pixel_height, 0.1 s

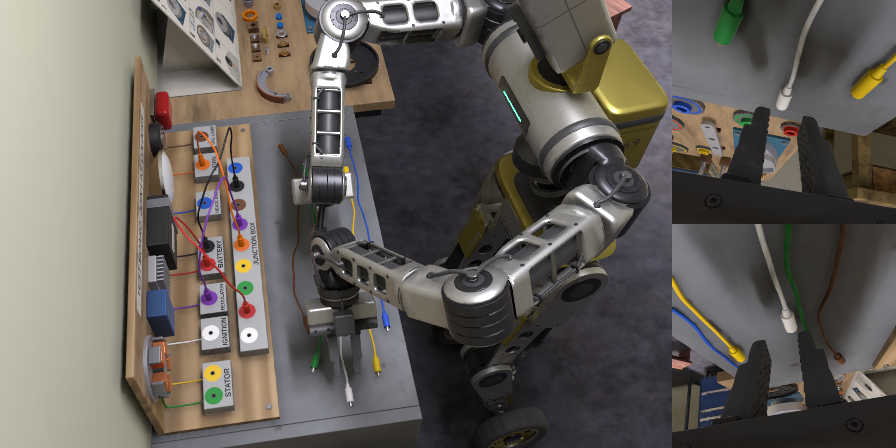R -45 1122 905, -8 80 59, -99 0 -14, 23. L 5 1122 529, 9 80 -59, 99 1 15, 23. Base. Camera 1174, -1 81 59, 100 1 0

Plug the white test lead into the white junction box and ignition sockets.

R318190051502500501500 L346367051498500500500
